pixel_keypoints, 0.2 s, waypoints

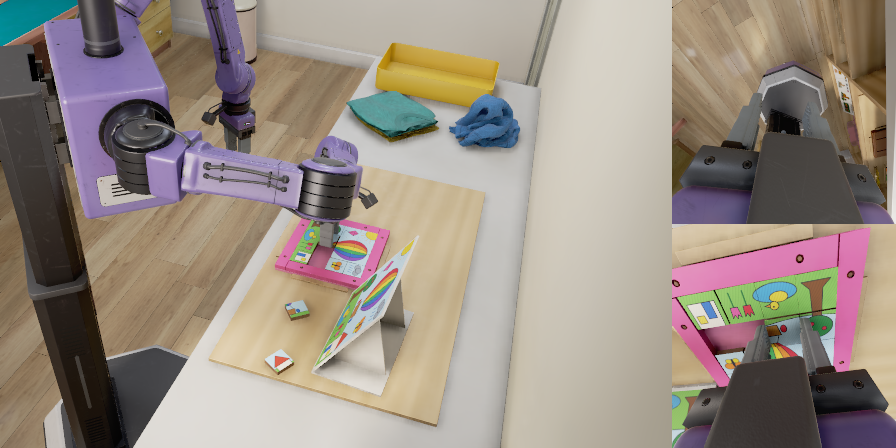R -15 25 1494, -7 78 62, 28 -58 76, 38. L -251 -183 1681, -7 78 62, 62 52 -59, 51. Base. Camera 1781, 7 -78 -62

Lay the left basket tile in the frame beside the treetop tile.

R496451500488529497497502503 B500500500
